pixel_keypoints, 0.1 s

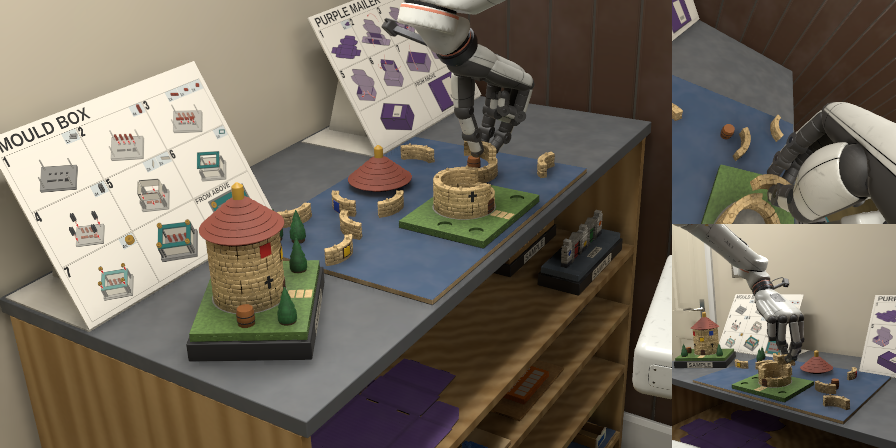R 247 -137 1624, 5 89 45, 80 -31 51, 5, tips 21 52 177, 34 76 179, 9 79 178, -14 61 79, -31 59 72. Base. Camera 708, -6 -90 -43

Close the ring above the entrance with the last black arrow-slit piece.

R651281491645387492656383488t503514496i498490496m499495498r499500500l501500500
